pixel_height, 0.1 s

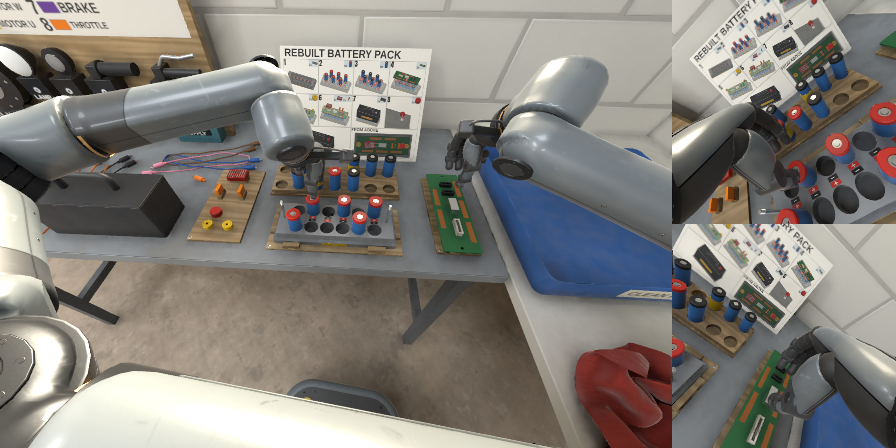R 251 332 400, 1 100 0, 6 0 100, 37, tips 17 20 123, 26 73 125, 6 74 125, -13 40 67. L -48 382 417, 0 100 0, -6 0 -100, 36, tips 17 -20 124, 26 -73 125, 6 -73 124, -13 -40 66. Base. Head 9 52. Camera 496, 0 78 62, 100 0 0

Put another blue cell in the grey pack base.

R457171163500500500501t500501500i500500500m500499500r500500500 L323169122500500500501t500500500i500500500m500500500r500500501 B500500500
